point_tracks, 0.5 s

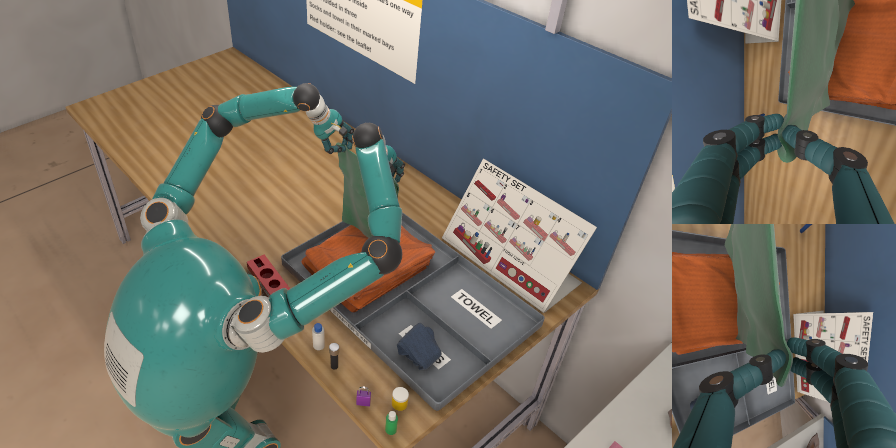R 152 -123 1748, 32 38 87, 69 -72 6, 1, tips 0 -7 142, 12 11 146, -12 11 146. L 24 -229 1862, 44 46 77, -65 76 -9, 0, tips 0 7 143, 12 -8 146, -12 -8 146. Base. Camera 1488, -1 -74 -68
0: (378.7, 158.2, 1.643)
1: (387.4, 181.1, 1.747)
2: (392.5, 175.7, 1.748)
3: (0.000, -0.007, 0.142)
4: (0.012, 0.011, 0.146)
5: (-0.012, 0.011, 0.146)
10: (324.8, 121.4, 1.770)
11: (341.0, 147.9, 1.861)
12: (345.4, 142.8, 1.863)
13: (0.000, 0.007, 0.143)
14: (0.012, -0.008, 0.146)
15: (-0.012, -0.008, 0.146)
base: (0.000, 0.000, 0.000)

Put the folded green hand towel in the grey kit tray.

0: (378.7, 158.2, 1.643)
1: (387.5, 181.0, 1.747)
2: (392.5, 175.7, 1.748)
3: (0.000, 0.007, 0.134)
4: (0.012, -0.004, 0.139)
5: (-0.012, -0.005, 0.139)
10: (324.7, 121.4, 1.770)
11: (340.9, 147.9, 1.861)
12: (345.3, 142.8, 1.863)
13: (0.000, -0.009, 0.134)
14: (0.012, 0.007, 0.138)
15: (-0.012, 0.007, 0.139)
base: (0.000, -0.085, 0.001)
